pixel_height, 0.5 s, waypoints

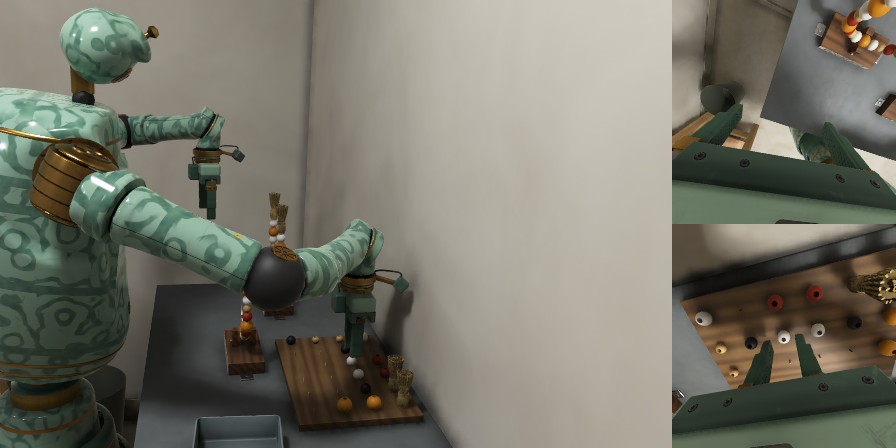R 63 526 1082, 0 100 0, 23 0 -97, 32. L -305 369 1493, 0 100 -1, 36 -1 -93, 110. Base. Camera 583, 1 25 97, 100 -6 0

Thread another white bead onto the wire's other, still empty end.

R351351045 L206208215 B500500500
